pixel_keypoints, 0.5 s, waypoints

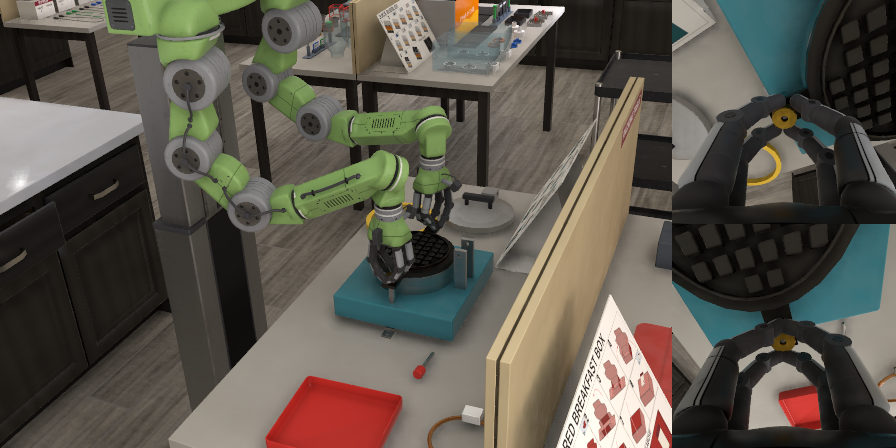R 123 113 1771, 7 87 48, 77 26 -58, 0, tips 19 -4 145, 18 3 144, -18 2 143, -18 -5 145. L 240 -7 1976, 7 88 48, -80 34 -50, 4, tips 19 13 147, 18 -6 147, -18 -10 147, -18 7 147. Base. Camera 1092, -7 -88 -48

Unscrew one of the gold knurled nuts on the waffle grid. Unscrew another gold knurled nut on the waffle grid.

R552505500549576495558573506t500532477i500457462m500458464r500544462 L595429500596497500594492501t500461473i500549455m500551456r500452456 B500500500
